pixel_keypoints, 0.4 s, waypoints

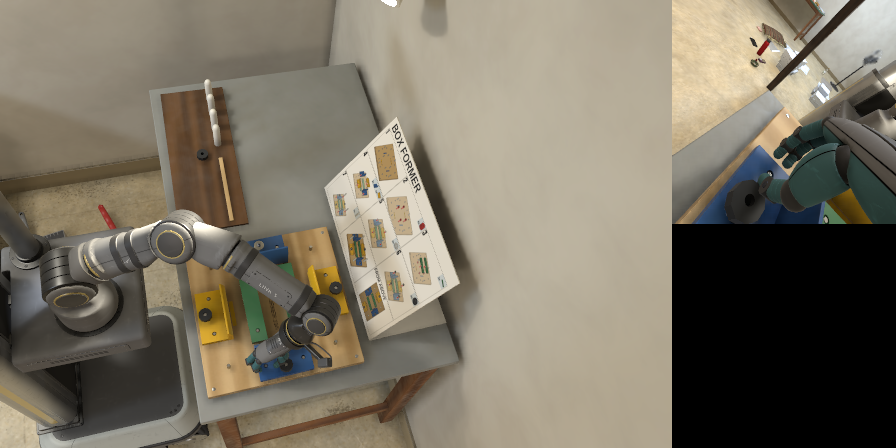R -142 299 1335, -9 48 87, -95 21 -21, 24, tips 20 27 102, 21 64 105, 6 64 105. Base. Camera 1375, 9 -47 -88

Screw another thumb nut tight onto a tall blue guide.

R446683501458701503433714500t487486502i500500500m500500500
